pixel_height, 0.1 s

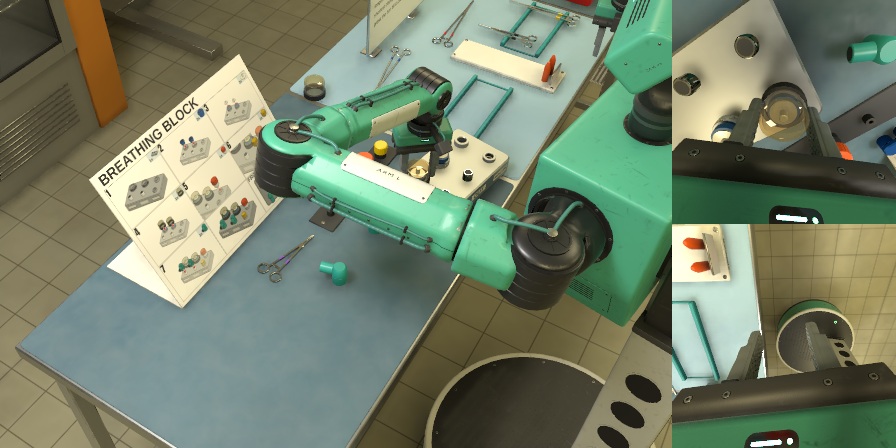R 602 976 1375, 0 100 0, 92 0 -38, 49. L 167 1080 1111, -1 100 0, -99 -1 -15, 49. Base. Camera 1158, 0 75 67, 100 0 0

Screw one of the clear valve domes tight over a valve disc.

R610052181500500500500 L417170077500540500493 B500500500
